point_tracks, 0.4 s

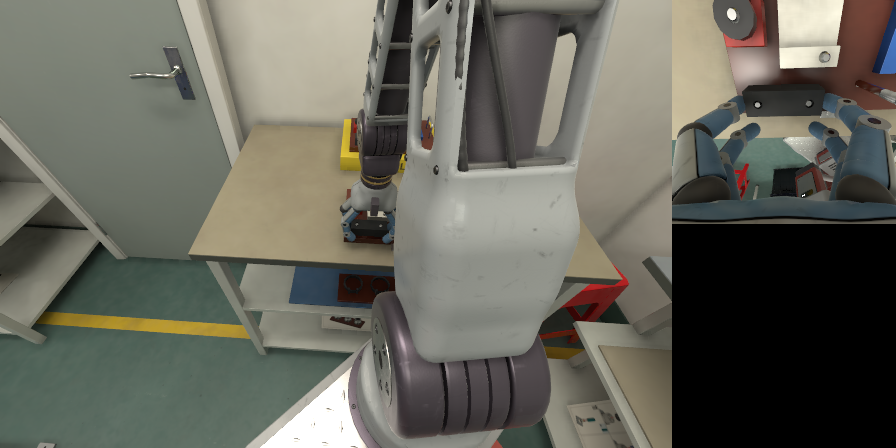R 76 16 663, 0 67 74, 100 6 -5, 80, tips 18 -48 146, 18 48 146, -18 38 146, -18 -38 146. Base. Camera 543, 0 -67 -74
0: (373.3, 190.5, 0.573)
1: (346.3, 228.5, 0.665)
2: (390.2, 231.0, 0.660)
3: (0.018, -0.048, 0.146)
4: (0.018, 0.048, 0.146)
5: (-0.018, 0.038, 0.146)
6: (-0.018, -0.038, 0.146)
base: (0.000, 0.000, 0.000)

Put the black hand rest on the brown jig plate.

0: (373.3, 190.4, 0.573)
1: (344.2, 228.3, 0.665)
2: (392.4, 231.0, 0.659)
3: (0.018, -0.054, 0.146)
4: (0.018, 0.055, 0.146)
5: (-0.018, 0.045, 0.146)
6: (-0.018, -0.045, 0.146)
